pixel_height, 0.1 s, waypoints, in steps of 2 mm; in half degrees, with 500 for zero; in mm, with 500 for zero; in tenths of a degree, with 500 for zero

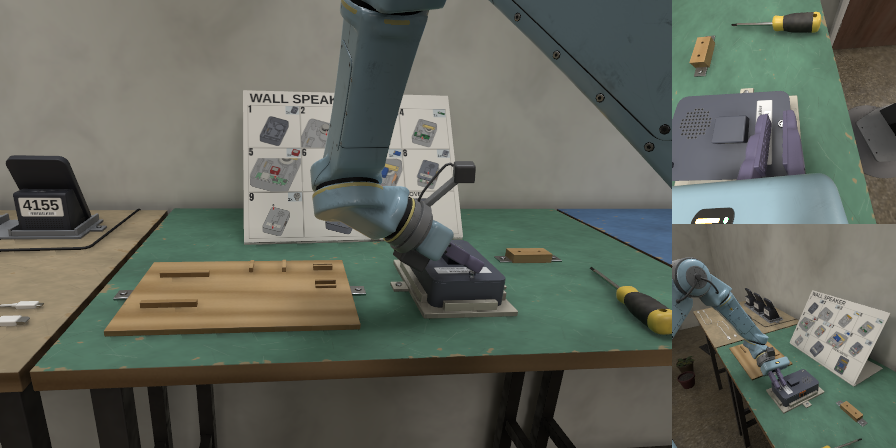R 183 222 527, 86 51 8, 17 -13 -98, 15. Base. Camera 1091, 1 31 95, 100 -3 0

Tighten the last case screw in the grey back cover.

R472261435473482522499 B500500500
